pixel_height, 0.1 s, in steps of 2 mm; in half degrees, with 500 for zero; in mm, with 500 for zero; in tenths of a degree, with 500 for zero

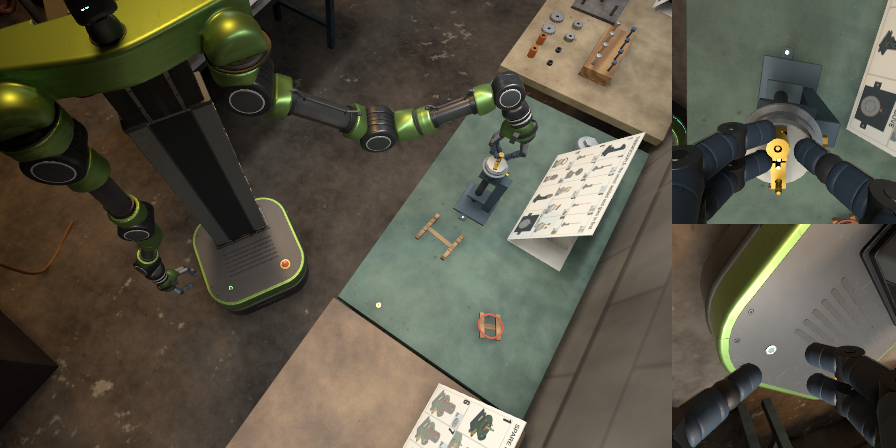R -644 1638 464, 47 84 26, 22 -40 89, 29, tips 0 -24 145, 12 23 147, -12 23 146. L 478 1017 668, 1 100 -1, 86 -2 -51, 13, tips 0 16 146, 12 -14 146, -12 -15 147. Base. Camera 2042, -2 92 40, 100 2 0

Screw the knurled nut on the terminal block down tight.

R190279202500500500499i500500500m500500500 L502153512501473501491t500495500i500505500m500504500 B500500500
